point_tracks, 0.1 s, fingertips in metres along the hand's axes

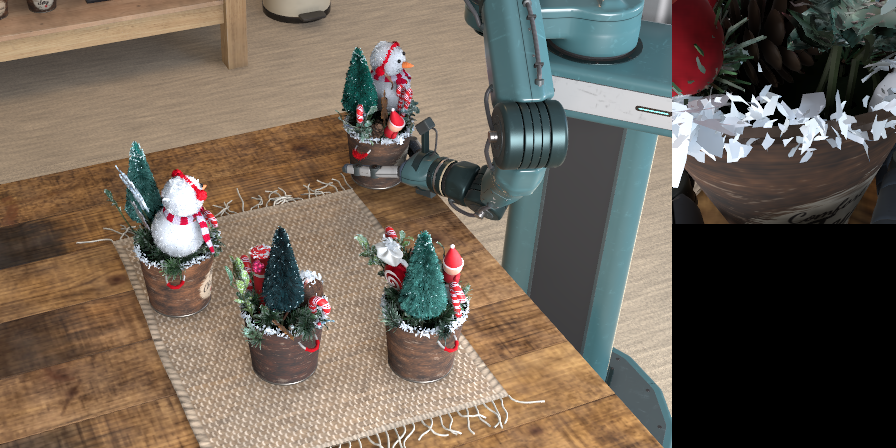R 65 -115 1825, -75 -30 59, 66 -43 62, 106, tips 0 -64 122, 10 63 123, -10 63 123. Camera 1021, 2 -81 -59
0: (433.7, 172.4, 1.753)
1: (349.6, 167.8, 1.786)
2: (398.9, 137.5, 1.863)
3 thumb: (0.000, -0.064, 0.122)
4 index: (0.010, 0.063, 0.123)
5 middle: (-0.010, 0.063, 0.123)

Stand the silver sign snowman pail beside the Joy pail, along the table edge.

0: (436.1, 173.2, 1.751)
1: (351.8, 168.6, 1.783)
2: (401.1, 138.1, 1.861)
